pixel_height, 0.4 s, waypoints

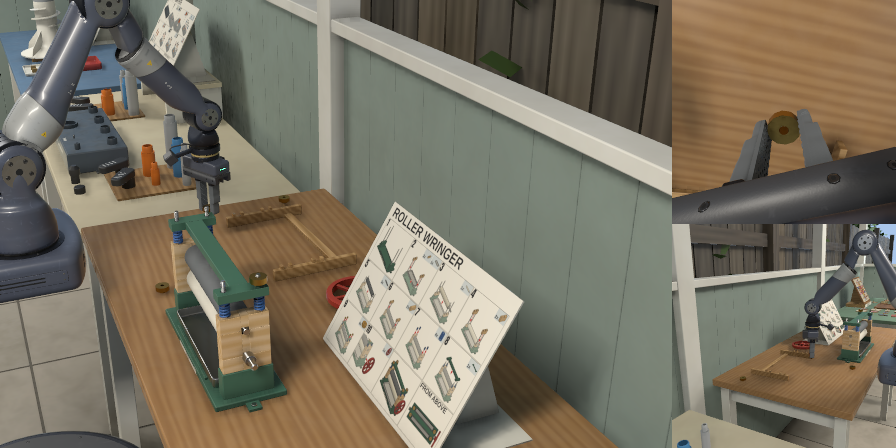R -299 789 1885, 0 100 1, -75 0 66, 28. Base. Camera 898, 0 41 91, 100 1 0

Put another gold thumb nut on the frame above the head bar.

R206199163499431501472 B500500500
